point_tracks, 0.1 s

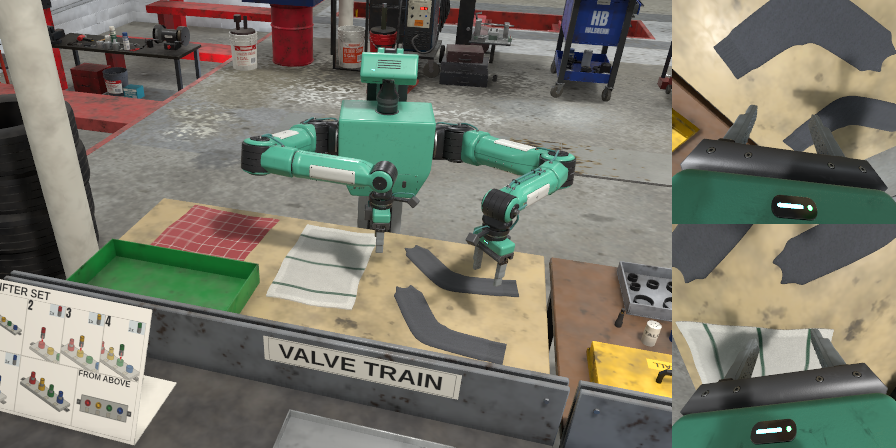R 124 48 1721, -2 85 53, -3 53 -85, 73. L 405 131 1584, -2 85 53, -47 -47 75, 73. Base. Camera 1094, 1 -86 -52
0: (380.1, 203.9, 1.657)
1: (377.3, 231.0, 1.760)
2: (378.4, 248.7, 1.681)
10: (493.4, 234.3, 1.521)
11: (475.1, 262.9, 1.619)
12: (497.9, 281.5, 1.549)
base: (0.000, 0.000, 0.000)

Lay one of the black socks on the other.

0: (388.8, 209.7, 1.652)
1: (390.1, 237.9, 1.749)
2: (382.0, 253.3, 1.680)
10: (495.2, 243.3, 1.504)
11: (480.5, 272.1, 1.601)
12: (496.0, 291.1, 1.530)
